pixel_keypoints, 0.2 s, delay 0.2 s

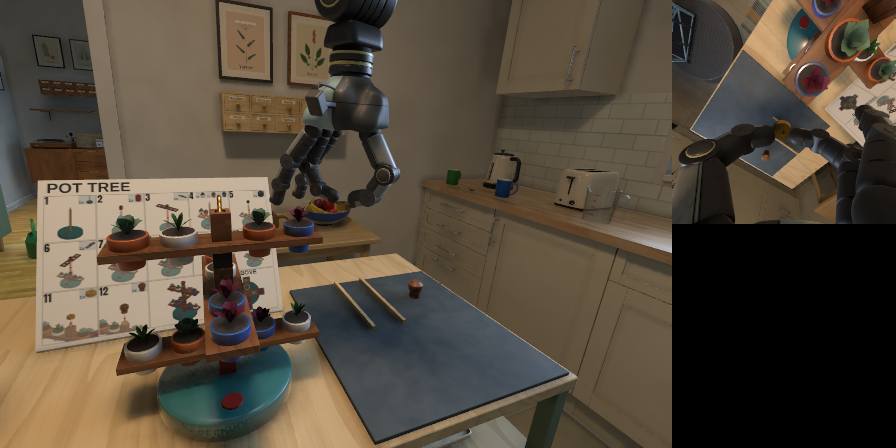R 9 -33 513, -6 95 30, -87 -20 45, 16, tips 0 -23 158, 30 100 174, 0 16 160, -30 100 174. Camera 399, 5 -95 -29

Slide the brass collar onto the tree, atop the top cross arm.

R452268379457413393445411382t500504498i500500500m500495498r500499500
